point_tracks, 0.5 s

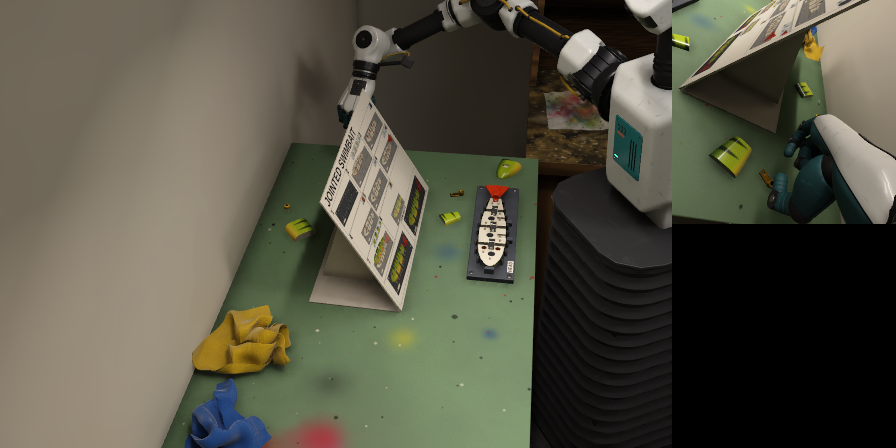R 67 -219 2095, 6 79 61, -41 58 -71, 11, tips 18 28 106, 18 66 108, 6 43 74, -10 40 66, -22 39 59. Base. Camera 1226, -5 -78 -63
0: (360.2, 90.5, 2.022)
1: (364.7, 130.6, 2.106)
2: (359.7, 137.0, 2.084)
3: (0.018, 0.028, 0.106)
4: (0.018, 0.066, 0.108)
5: (0.006, 0.043, 0.074)
6: (-0.010, 0.040, 0.066)
7: (-0.022, 0.039, 0.059)
base: (0.000, 0.000, 0.000)

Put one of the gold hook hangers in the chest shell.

0: (350.0, 101.7, 2.063)
1: (354.4, 141.9, 2.143)
2: (346.2, 147.0, 2.125)
4: (0.018, 0.065, 0.108)
6: (-0.010, 0.040, 0.065)
7: (-0.021, 0.039, 0.059)
